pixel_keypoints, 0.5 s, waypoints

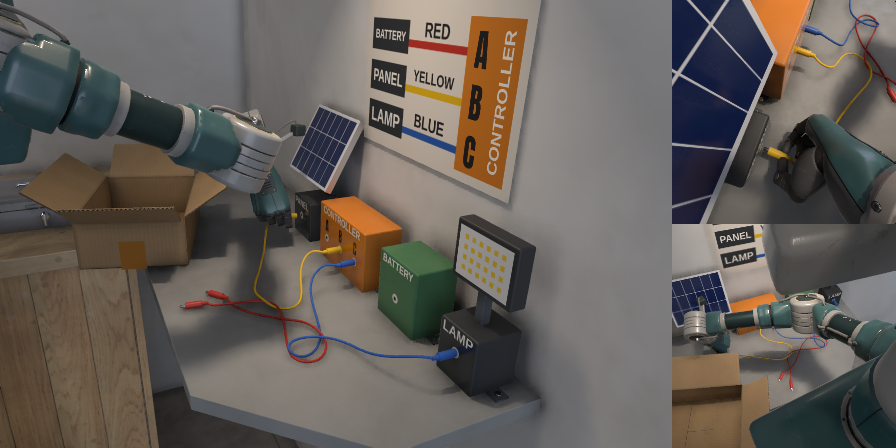R -113 -11 1206, 12 54 83, 30 78 -55, 0, tips 18 35 106, 19 55 108, 7 45 62, -11 43 56, -22 42 51. Base. Camera 1410, 3 -92 -38

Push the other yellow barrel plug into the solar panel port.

R441444502451487500453495503t502509496i502490494m500500500r501501499l500500499 B500500500
